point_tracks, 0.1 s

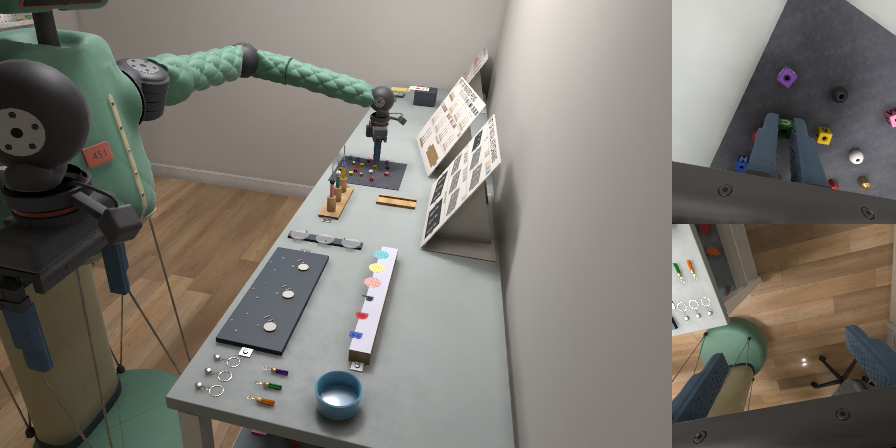R -258 95 496, -5 87 48, -23 46 -86, 110. L 147 -243 1762, -4 88 48, 3 48 -88, 12. Base. Camera 1526, 4 -87 -48
0: (54.2, 211.6, 0.438)
1: (120.3, 279.8, 0.552)
2: (33.2, 360.7, 0.440)
10: (378.5, 123.4, 1.704)
11: (376.1, 157.4, 1.747)
12: (375.2, 154.2, 1.776)
base: (0.000, 0.000, 0.000)

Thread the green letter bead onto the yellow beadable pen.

0: (53.7, 211.6, 0.438)
1: (120.1, 279.8, 0.552)
2: (32.9, 360.8, 0.440)
10: (376.4, 117.5, 1.670)
11: (373.9, 152.1, 1.714)
12: (373.2, 149.2, 1.740)
